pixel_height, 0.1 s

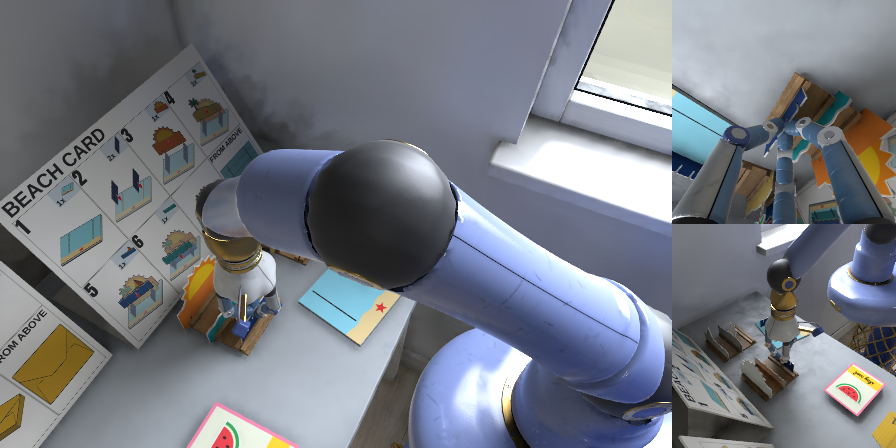R -130 742 403, 0 100 2, -90 -1 44, 0, tips 0 -8 147, 6 5 146, -6 5 146. Camera 796, 0 79 61, 100 0 0

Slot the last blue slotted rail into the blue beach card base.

R261301069501489500501t500514492i486489490m513489490
